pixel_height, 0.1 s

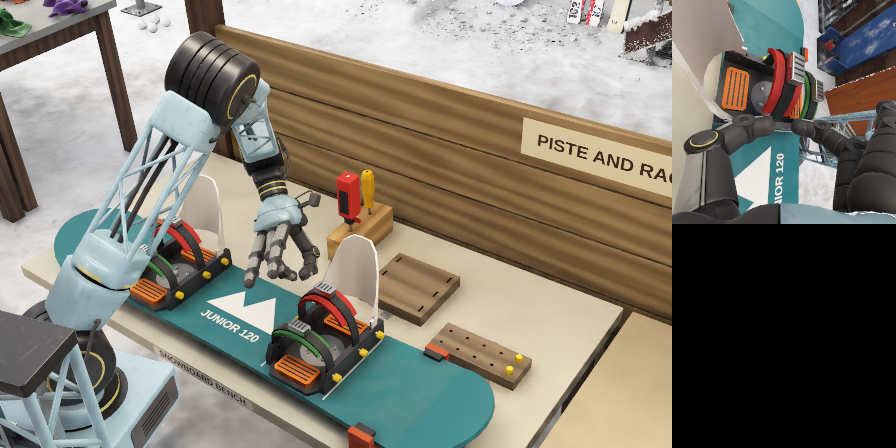R -140 1046 1288, 25 67 -70, -52 -52 -68, 19, tips 0 -23 159, 30 119 161, 0 19 160, -30 121 160. Base. Camera 1239, -4 58 81, 100 6 0

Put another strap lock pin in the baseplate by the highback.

R305253258504507506499t500501500i500505496m500499500r500503498 B500500500
